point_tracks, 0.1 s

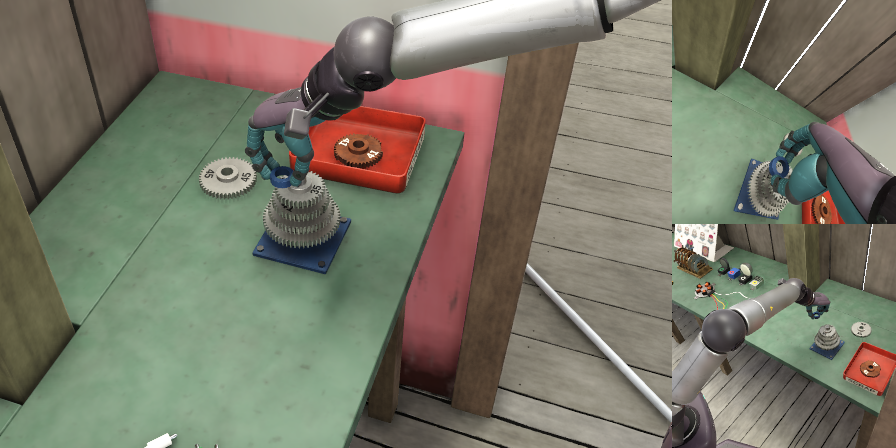R -69 -67 1017, 0 71 71, -86 -36 37, 24, tips 15 27 124, 24 66 125, 6 66 125, -10 42 56, -22 41 51. Camera 841, -1 -71 -70
0: (276.5, 94.6, 0.932)
1: (295.8, 177.0, 1.009)
2: (267.6, 165.5, 1.025)
3: (0.015, 0.027, 0.124)
4: (0.024, 0.066, 0.125)
5: (0.006, 0.066, 0.125)
6: (-0.010, 0.042, 0.056)
7: (-0.022, 0.041, 0.051)

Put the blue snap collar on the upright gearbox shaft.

0: (292.4, 80.7, 0.973)
1: (304.9, 159.6, 1.051)
2: (287.5, 151.4, 1.063)
3: (0.017, 0.040, 0.121)
4: (0.023, 0.060, 0.123)
5: (0.006, 0.060, 0.123)
7: (-0.021, 0.041, 0.051)
